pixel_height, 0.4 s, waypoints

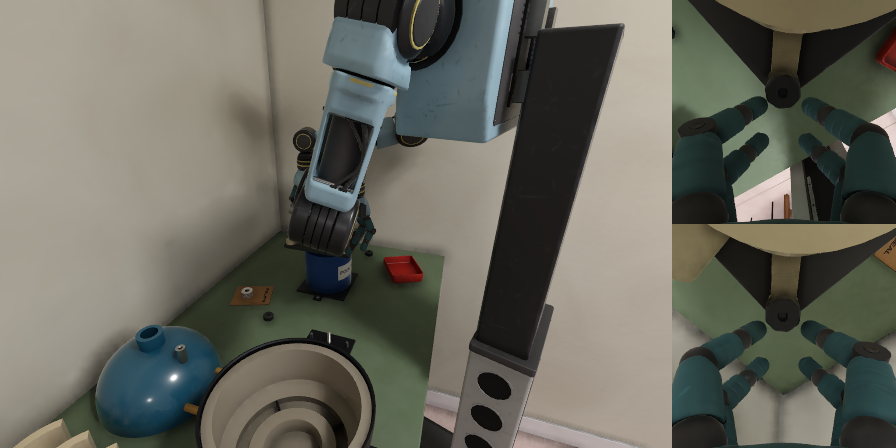R -91 397 1019, 0 100 1, -86 0 -50, 27, tips 19 -22 131, 19 22 131, -19 21 131, -19 -22 131. L 37 398 767, 0 100 0, 86 0 51, 27, tips 18 22 131, 19 -21 131, -19 -22 131, -19 21 131. Base. Camera 594, 0 40 91, 100 1 0

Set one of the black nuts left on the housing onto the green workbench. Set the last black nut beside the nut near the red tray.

R312209197500552500505t500497500i500503500m500503500r500497500 L346242197500528500504t500502500i500497500m500497500r500503500
